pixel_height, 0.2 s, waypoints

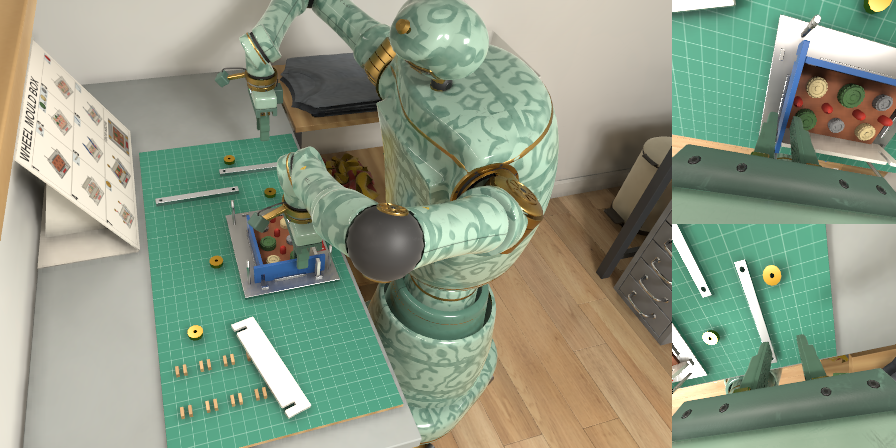R -122 773 1082, 0 100 0, -27 0 96, 34. L -17 799 712, 0 100 0, -29 0 96, 18. Base. Camera 867, 4 70 71, 100 -6 0

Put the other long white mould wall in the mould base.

R262129094 L298255084500509500506 B500500500
